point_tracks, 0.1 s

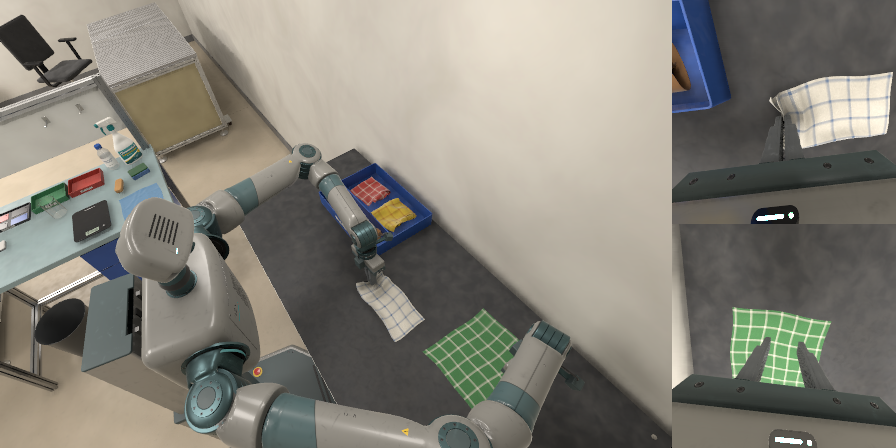R 478 411 925, 14 63 77, -85 47 -23, 49. L 133 207 1271, 18 67 72, 53 55 -64, 4. Base. Camera 1150, -13 -63 -77
0: (526.8, 362.3, 0.833)
1: (523.2, 369.2, 0.933)
2: (504.3, 384.1, 0.917)
10: (367.6, 259.8, 1.185)
11: (373.1, 281.4, 1.263)
12: (369.2, 277.1, 1.279)
base: (0.000, 0.000, 0.000)

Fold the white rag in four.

0: (526.8, 362.2, 0.833)
1: (523.2, 369.2, 0.933)
2: (504.3, 384.0, 0.917)
10: (370.1, 260.1, 1.159)
11: (374.8, 281.2, 1.242)
12: (370.4, 276.2, 1.258)
